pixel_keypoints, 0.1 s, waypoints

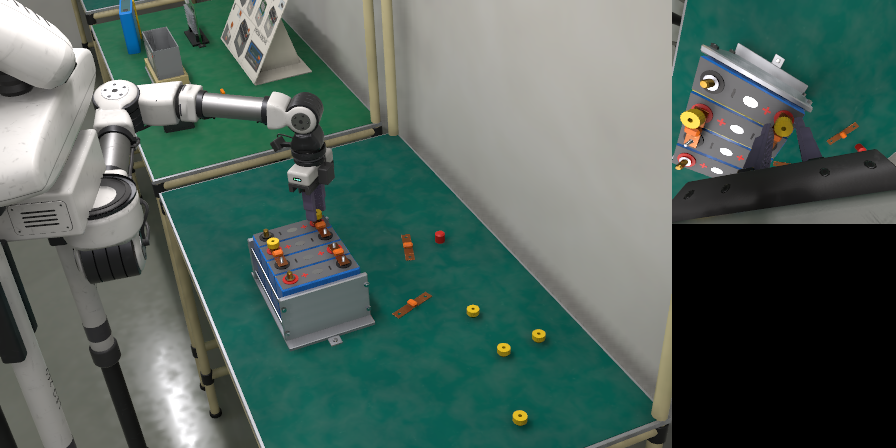R -42 -29 1815, 9 82 56, 44 -54 72, 30. Base. Camera 1160, -8 -82 -57

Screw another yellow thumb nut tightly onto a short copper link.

R473403500475484503482471497 B500500500
